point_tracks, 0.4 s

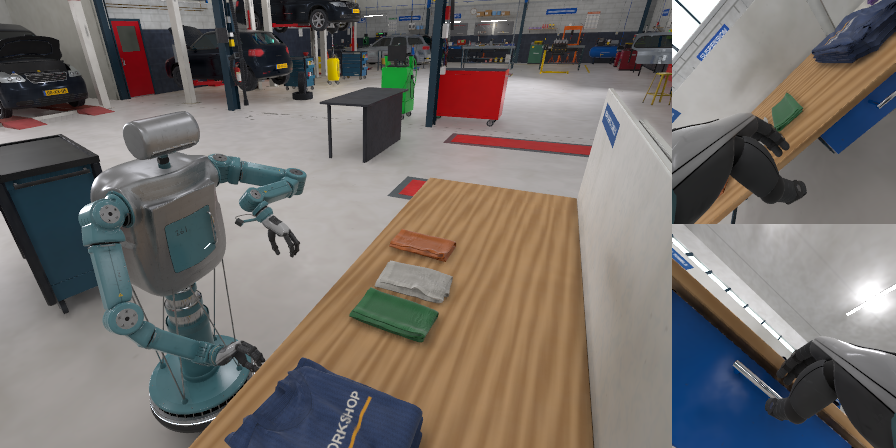R -235 428 1141, 85 46 -26, 25 -79 -56, 32, tips 15 23 124, 21 71 125, 4 70 125. L -182 101 1339, 18 91 37, -87 -3 49, 50, tips 15 -14 124, 21 -79 126, 4 -79 126. Base. Camera 1623, -3 -89 -45
0: (227.1, 342.7, 1.172)
1: (256.6, 368.9, 1.156)
2: (258.9, 359.0, 1.127)
3: (0.015, 0.023, 0.124)
4: (0.021, 0.071, 0.125)
5: (0.004, 0.070, 0.125)
10: (276.0, 220.6, 1.294)
11: (276.2, 250.7, 1.356)
12: (292.0, 252.0, 1.321)
13: (0.015, -0.014, 0.124)
14: (0.021, -0.079, 0.126)
15: (0.004, -0.079, 0.126)
base: (0.000, 0.000, 0.000)

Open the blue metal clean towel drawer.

0: (229.9, 344.6, 1.169)
1: (259.6, 370.9, 1.153)
2: (262.0, 361.0, 1.123)
10: (276.0, 220.5, 1.295)
11: (276.2, 250.7, 1.356)
12: (292.0, 252.0, 1.322)
